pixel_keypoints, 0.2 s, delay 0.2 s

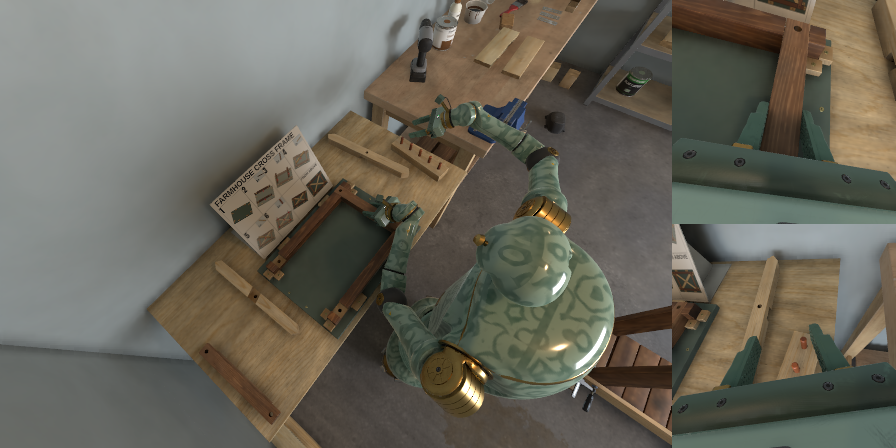R 311 -380 1193, -75 4 66, 31 -86 41, 60. L 130 -57 1157, -55 -12 83, 63 -71 32, 38. Base. Camera 1912, -5 -45 -89

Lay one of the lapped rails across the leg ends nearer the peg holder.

R606345500 L554482503536472501529484504 B500500500
